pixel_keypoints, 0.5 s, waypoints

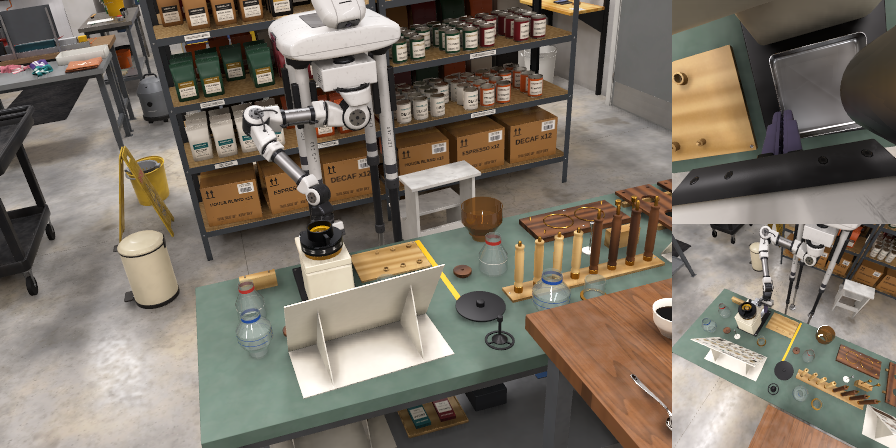R -7 116 2031, 23 95 20, -96 26 -13, 2. Base. Camera 1117, -12 -87 -48

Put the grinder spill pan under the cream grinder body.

R490501500498551502495552502
